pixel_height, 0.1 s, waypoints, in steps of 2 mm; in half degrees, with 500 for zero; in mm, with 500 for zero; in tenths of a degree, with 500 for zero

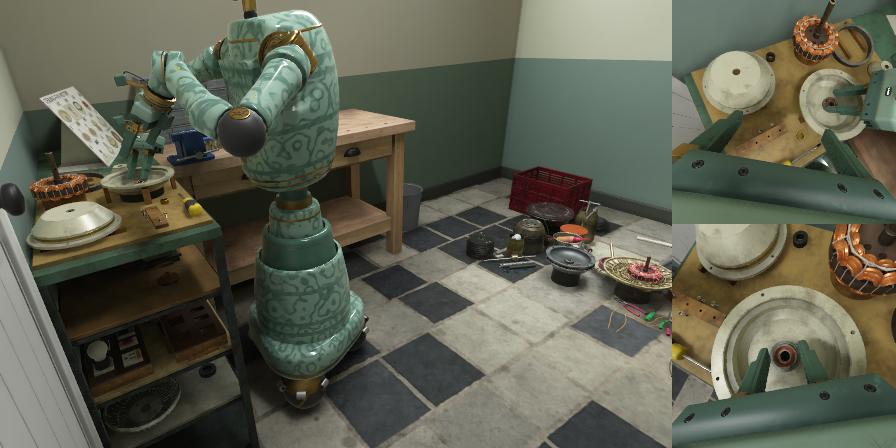R -589 344 1138, -19 85 -49, -94 -1 34, 40. L -492 226 992, -57 82 7, 11 -1 99, 110. Base. Camera 1237, -2 42 91, 100 5 0

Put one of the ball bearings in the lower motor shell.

R136174447500499499479 L137145506501499501500 B500500500
